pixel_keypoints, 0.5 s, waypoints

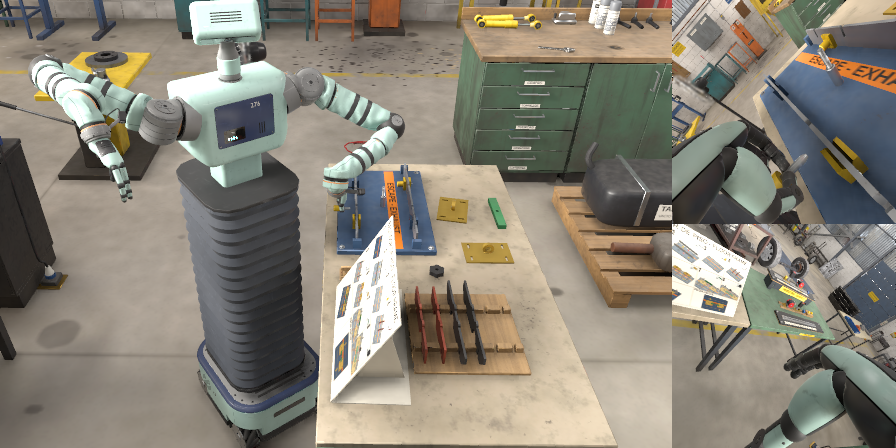R -503 -87 1385, 0 82 57, 58 47 -67, 81, tips 13 -10 103, 18 89 104, 3 90 105. L 20 -48 1965, 4 82 57, 1 57 -82, 0, tips 16 -30 90, 16 -45 92, 5 -38 53. Base. Camera 1151, 0 -82 -57

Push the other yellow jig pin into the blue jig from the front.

R274374500t500500500i500500500m500500500 L503450516505498516505493515t501491496i501508495m500500500 B500500500
